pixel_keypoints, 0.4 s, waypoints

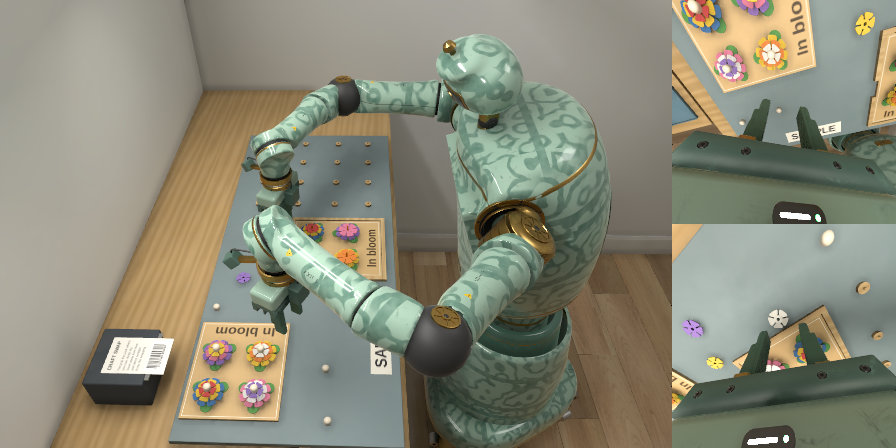R -125 -3 1264, 3 72 69, 40 -64 65, 41. L -85 167 970, 6 72 69, 51 -62 60, 39. Base. Camera 924, -2 -73 -68

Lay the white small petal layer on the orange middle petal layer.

R437443505436514505447489506 L443572500 B500500500
